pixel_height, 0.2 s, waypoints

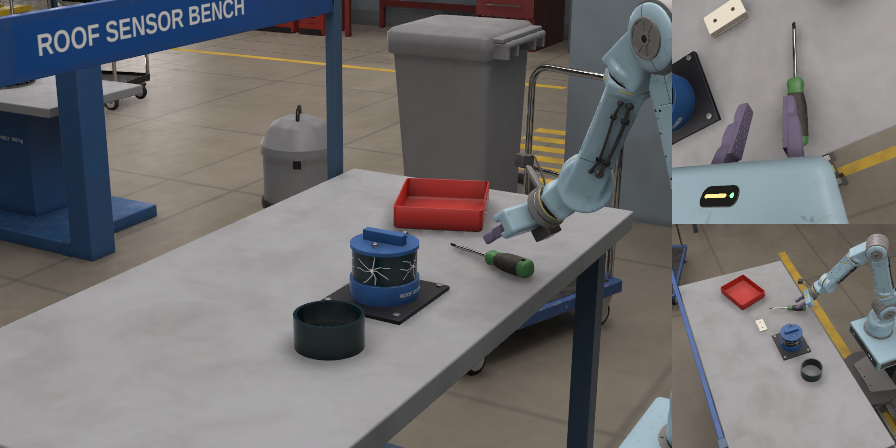R 282 607 1784, -52 61 60, 76 0 65, 37. Camera 681, 0 31 95, 100 1 0

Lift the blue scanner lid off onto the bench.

R480224095502485503497
